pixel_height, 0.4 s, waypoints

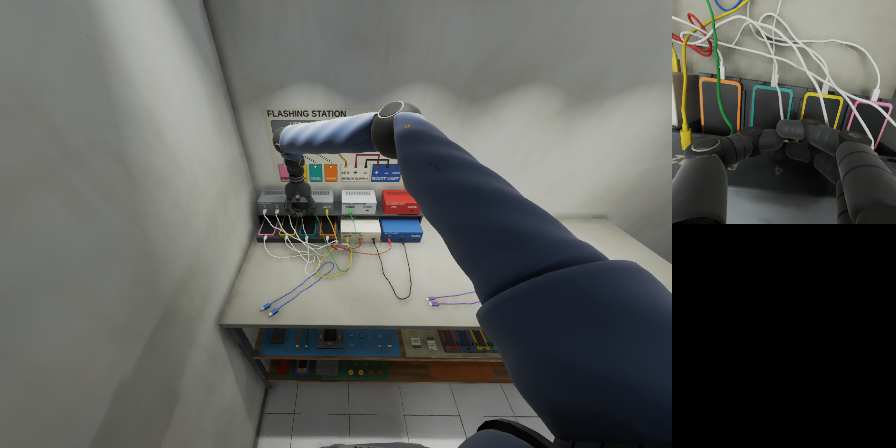R -161 634 817, -1 100 0, -100 -1 -7, 0, tips 0 -12 158, 15 1 156, -15 13 162. Base. Camera 761, 0 65 76, 100 0 0

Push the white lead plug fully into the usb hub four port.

R300214126500500500500t500511493i500498499m500484492 B500500500
